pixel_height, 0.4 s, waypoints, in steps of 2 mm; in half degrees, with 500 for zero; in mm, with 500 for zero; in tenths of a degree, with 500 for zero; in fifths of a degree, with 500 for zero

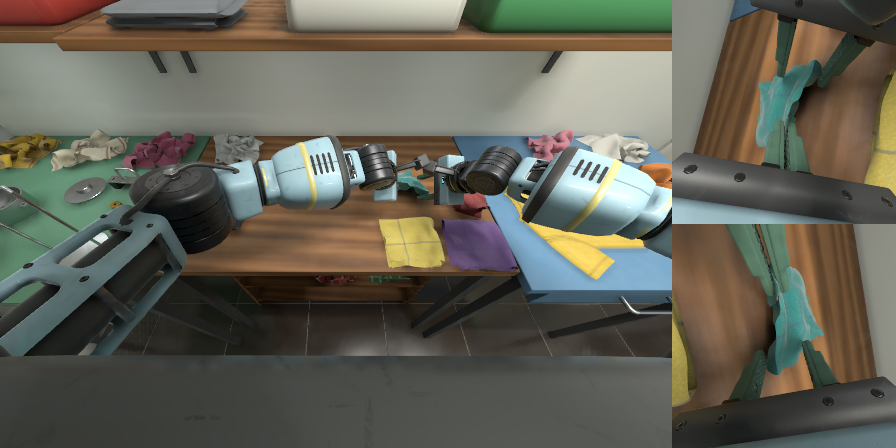R 242 449 448, -27 78 57, 0 -59 81, 47. L 159 435 449, 43 72 55, 1 60 -80, 3. Base. Head 0 54. Camera 1271, 0 81 58, 100 0 0

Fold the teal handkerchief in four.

R422188408500500500500 L393182418500500500497 E500500
